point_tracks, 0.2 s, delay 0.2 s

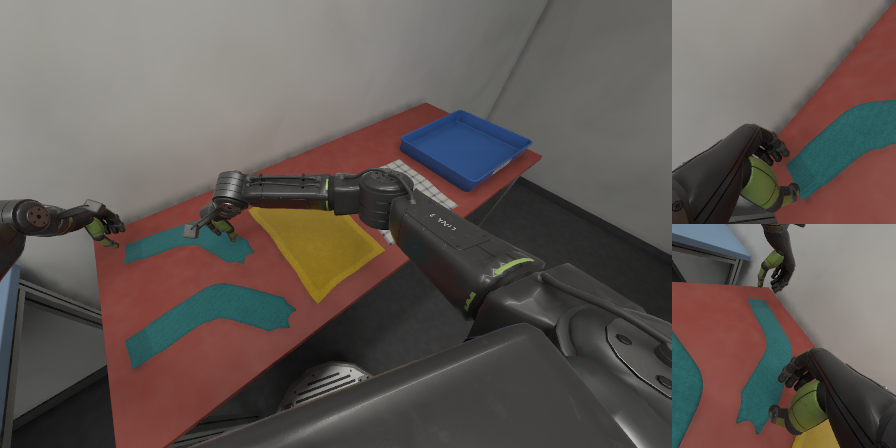R -302 28 630, 0 62 78, -87 -39 30, 34, tips 15 22 124, 21 71 125, 4 71 126, -12 72 122, -28 74 109. L -602 34 628, 0 64 77, 36 72 -59, 40, tips 15 -20 124, 21 -74 126, 4 -75 125, -12 -75 122, -28 -77 109. Base. Camera 610, 0 -62 -78
0: (205.9, 202.8, 0.536)
1: (232.1, 237.0, 0.622)
2: (217.9, 229.2, 0.638)
3: (0.015, 0.022, 0.124)
4: (0.021, 0.071, 0.125)
5: (0.004, 0.071, 0.126)
6: (-0.012, 0.072, 0.122)
7: (-0.028, 0.074, 0.109)
10: (77.2, 204.8, 0.535)
11: (112.7, 243.7, 0.610)
12: (117.4, 227.3, 0.646)
13: (0.015, -0.020, 0.124)
14: (0.021, -0.074, 0.126)
15: (0.004, -0.075, 0.125)
16: (-0.012, -0.075, 0.122)
17: (-0.028, -0.077, 0.109)
base: (0.000, 0.000, 0.000)

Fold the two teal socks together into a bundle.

0: (211.0, 212.5, 0.565)
1: (235.4, 243.9, 0.651)
2: (221.8, 236.3, 0.667)
5: (0.004, 0.070, 0.125)
6: (-0.012, 0.073, 0.122)
7: (-0.028, 0.075, 0.109)
10: (92.4, 213.2, 0.569)
11: (124.3, 249.2, 0.644)
12: (127.5, 233.3, 0.679)
13: (0.015, -0.019, 0.124)
